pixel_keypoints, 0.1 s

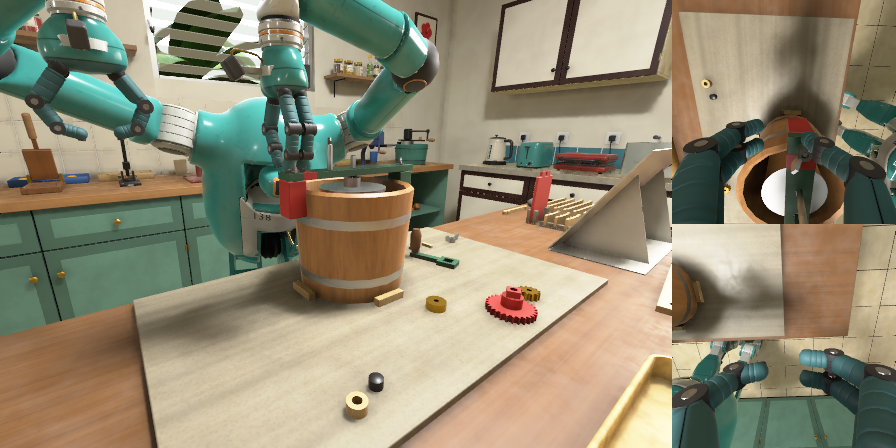R -326 -117 438, -2 96 29, -81 16 -56, 29, tips 0 -24 129, 12 22 131, -12 23 131. L -76 -97 471, -1 96 28, -56 -23 79, 40, tips 0 27 144, 12 -30 147, -12 -30 147. Base. Camera 296, 0 -96 -28

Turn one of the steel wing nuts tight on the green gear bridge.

R248230501290374503243374498t500500500i500500500m500500500 L451277550444398547463402545t500504501i500500500m500500500 B500500500
